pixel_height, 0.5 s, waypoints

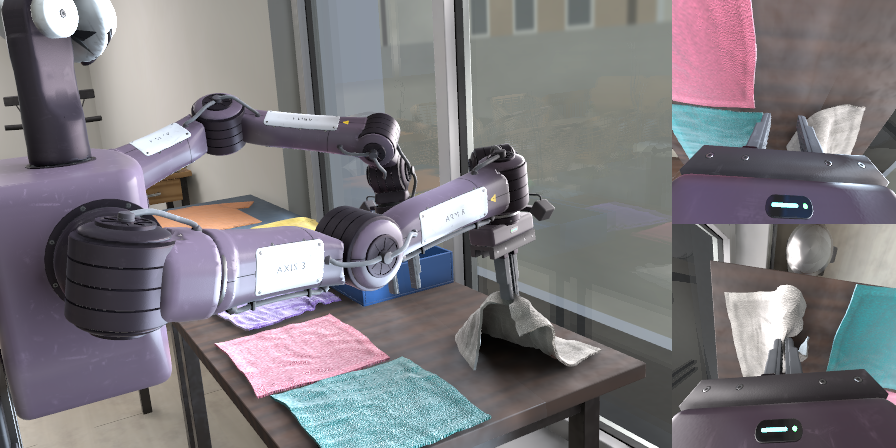R 253 405 1050, 9 100 -3, -76 5 -65, 4. L 92 429 1186, 7 99 -14, 89 0 45, 37. Base. Camera 544, -2 25 97, 100 8 0

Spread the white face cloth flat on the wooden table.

R524305122503500504496 L418297100485500492503 B500500500
